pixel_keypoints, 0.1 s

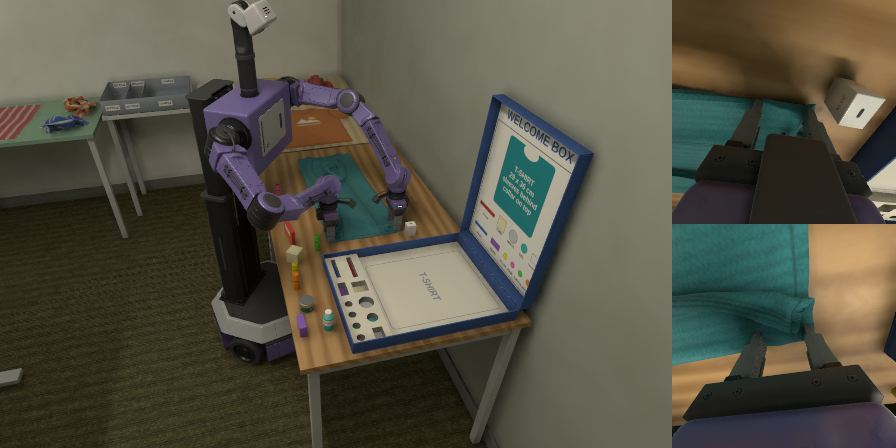R -26 36 1698, 1 81 59, 24 57 -78, 54. L 228 -6 1754, 1 81 59, 24 57 -78, 58. Base. Camera 1056, 0 -80 -59

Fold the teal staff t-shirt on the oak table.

R492475502490506500494520505 L559459502559504505553490500 B500500500
